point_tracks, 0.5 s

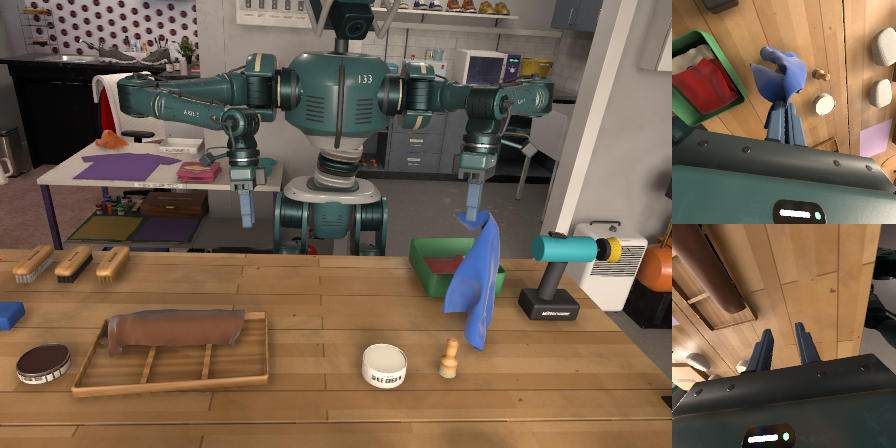R -192 -9 1011, 3 97 23, -4 -23 97, 31. L 264 -19 894, -6 97 24, -47 19 -86, 3. Base. Camera 604, 6 -90 -43
0: (243.3, 164.0, 0.984)
1: (245.9, 221.3, 0.986)
2: (249.2, 216.3, 1.036)
10: (479.0, 151.2, 0.865)
11: (469.7, 214.4, 0.884)
12: (472.2, 212.5, 0.904)
base: (0.000, 0.000, 0.000)

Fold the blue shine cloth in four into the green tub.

0: (243.3, 163.8, 0.983)
1: (245.9, 221.2, 0.986)
2: (249.3, 216.1, 1.036)
10: (461.5, 108.4, 0.849)
11: (459.7, 174.1, 0.857)
12: (462.0, 173.4, 0.877)
